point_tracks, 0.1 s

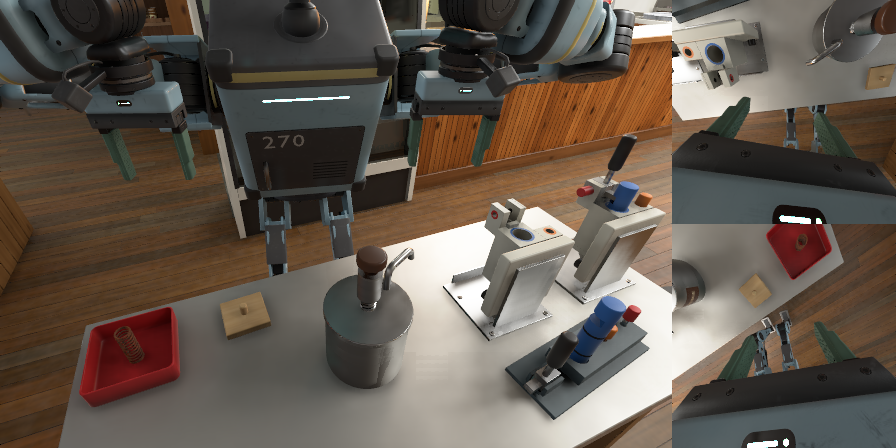R -265 -80 520, 1 80 60, -100 1 1, 81. L 169 -104 539, 0 80 60, -100 0 -1, 90. Base. Camera 538, 0 -80 -60
0: (128.3, 85.8, 0.449)
1: (191.2, 168.9, 0.520)
2: (124.0, 169.5, 0.521)
10: (461.2, 73.9, 0.467)
11: (408.7, 156.1, 0.538)
12: (479.4, 156.0, 0.540)
base: (0.000, 0.000, 0.000)

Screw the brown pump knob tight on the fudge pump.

0: (128.0, 86.1, 0.449)
1: (190.9, 169.2, 0.520)
2: (123.6, 169.7, 0.520)
10: (463.3, 72.5, 0.472)
11: (411.0, 154.0, 0.544)
12: (481.1, 153.8, 0.545)
